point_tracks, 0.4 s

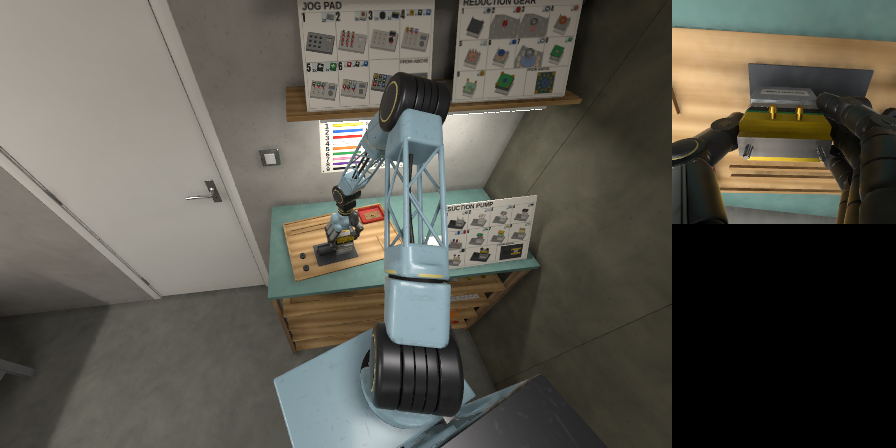R 35 65 1193, -2 66 75, -96 21 -20, 82, tips 0 -54 176, 30 44 178, 0 52 178, -30 45 178. Camera 1916, 0 -66 -75
0: (343.8, 219.6, 1.104)
1: (353.4, 235.1, 1.204)
2: (331.9, 240.0, 1.183)
3: (0.000, -0.054, 0.176)
4: (0.030, 0.044, 0.178)
5: (0.000, 0.052, 0.178)
6: (-0.030, 0.045, 0.178)

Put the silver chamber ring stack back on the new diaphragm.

0: (343.9, 219.7, 1.104)
1: (355.3, 234.8, 1.206)
2: (330.1, 240.5, 1.182)
3: (0.000, -0.062, 0.176)
4: (0.030, 0.059, 0.178)
5: (0.000, 0.060, 0.178)
6: (-0.030, 0.059, 0.178)
